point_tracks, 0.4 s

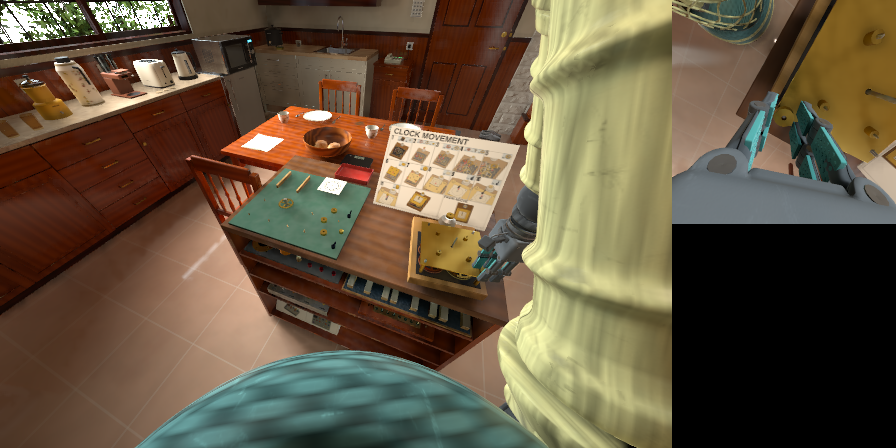R 394 119 583, 0 71 71, 8 -71 70, 28. Base. Camera 607, 0 -70 -71
0: (512.5, 238.6, 0.498)
1: (490.4, 277.0, 0.566)
2: (483.1, 261.2, 0.600)
base: (0.000, 0.000, 0.000)

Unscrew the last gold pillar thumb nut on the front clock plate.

0: (512.6, 238.8, 0.498)
1: (481.7, 273.8, 0.573)
2: (491.2, 264.3, 0.593)
